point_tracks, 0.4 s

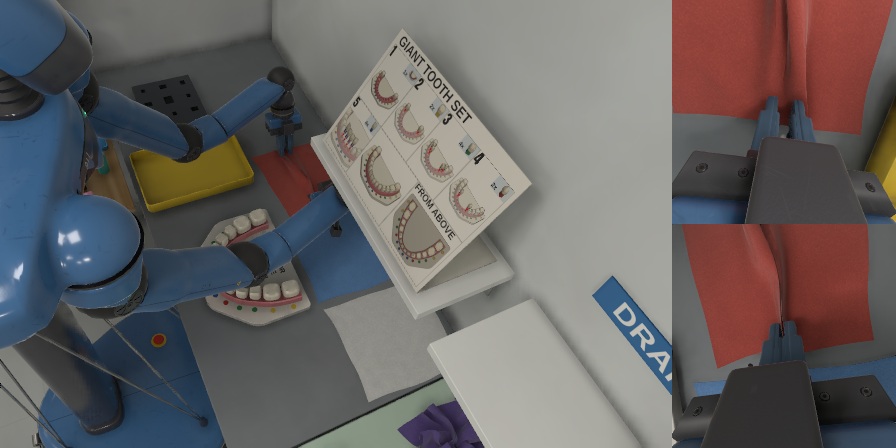R -50 -64 1557, -32 3 95, 91 -27 31, 4. L -150 -219 1654, -1 75 67, -91 27 -31, 15. Base. Camera 1252, 10 -57 -81
0: (330.4, 196.9, 1.444)
1: (313.1, 201.1, 1.554)
2: (321.0, 198.9, 1.561)
10: (282.0, 113.2, 1.574)
11: (278.7, 150.2, 1.649)
12: (289.9, 147.5, 1.659)
base: (0.000, 0.000, 0.000)

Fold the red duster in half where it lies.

0: (330.6, 197.5, 1.445)
1: (313.0, 201.9, 1.555)
2: (321.6, 199.5, 1.563)
10: (285.4, 115.0, 1.562)
11: (276.3, 148.3, 1.648)
12: (293.5, 144.2, 1.664)
